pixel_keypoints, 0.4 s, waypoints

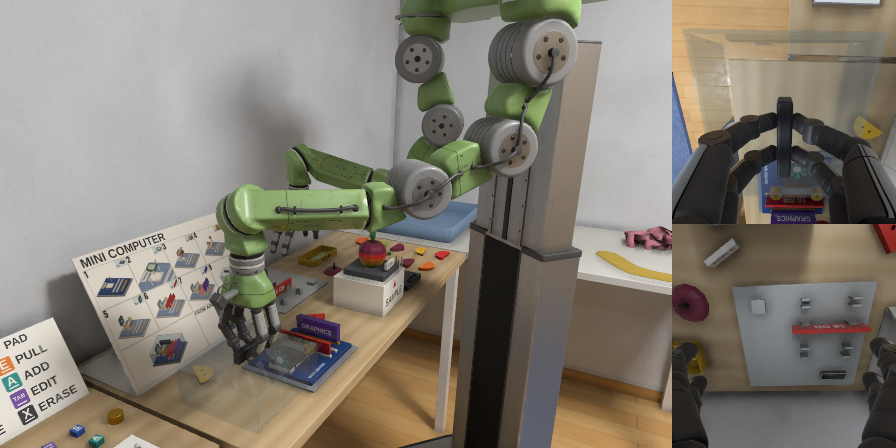R -119 59 1484, -8 94 33, -48 25 -84, 126, tips 18 -86 139, 18 86 139, -18 86 140, -18 -86 139. L -154 221 908, -1 96 28, -88 -15 46, 8, tips 18 12 146, 18 -12 146, -18 -12 146, -18 13 146. Base. Camera 616, 1 -96 -28

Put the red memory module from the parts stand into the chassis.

R448498461463547461434573457t500500500i500501500m500500500r500500500 L412589500410679498418683502t500483492i500524488m500524488r500480491
